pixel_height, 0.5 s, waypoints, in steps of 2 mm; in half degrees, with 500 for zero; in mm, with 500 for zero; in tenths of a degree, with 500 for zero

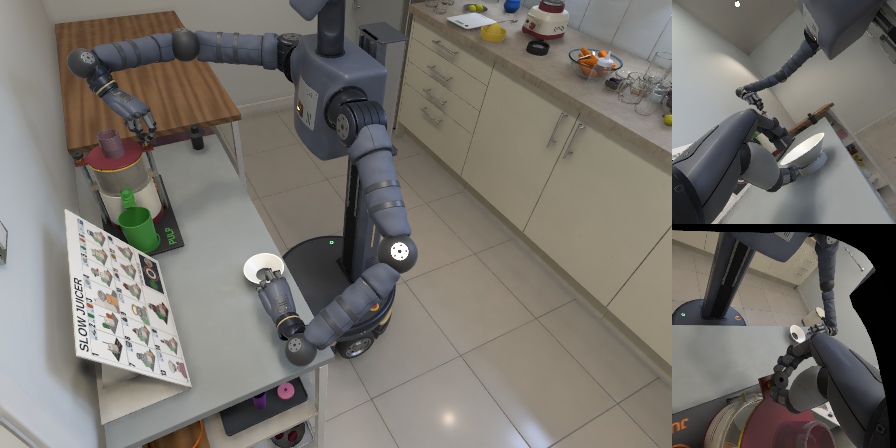R -518 691 1057, 3 100 -4, 95 -5 -31, 18, tips 16 28 125, 24 60 126, 7 62 125, -10 43 55, -22 42 51. L -129 915 708, -36 59 72, 26 81 -53, 30, tips 15 -24 124, 23 -69 126, 6 -69 125, -10 -40 66, -21 -39 60. Base. Camera 1718, 3 69 72, 100 -4 0

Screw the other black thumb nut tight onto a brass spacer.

R143134513500500500484t503518495i497488495m500495498r500500500l500500500 L273284401500500500499t500500499m500500500r500500500l500500501 B500500500
